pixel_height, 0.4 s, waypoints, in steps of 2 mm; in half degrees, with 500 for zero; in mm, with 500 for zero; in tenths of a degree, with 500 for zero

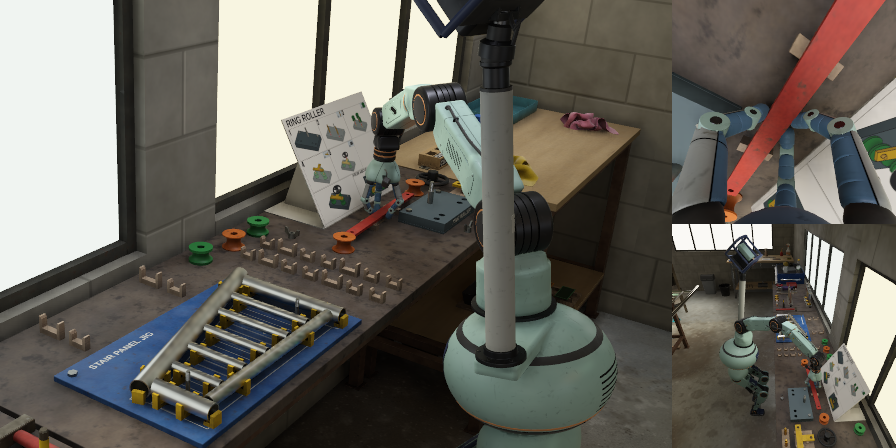R 177 866 2212, 0 100 -1, -88 0 47, 22, tips 0 -27 146, 10 11 143, -10 10 143. Base. Camera 1707, 3 38 92, 100 -7 0

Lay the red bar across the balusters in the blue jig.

R378209424500500500485t500523490i499482495m501482495 B500500500
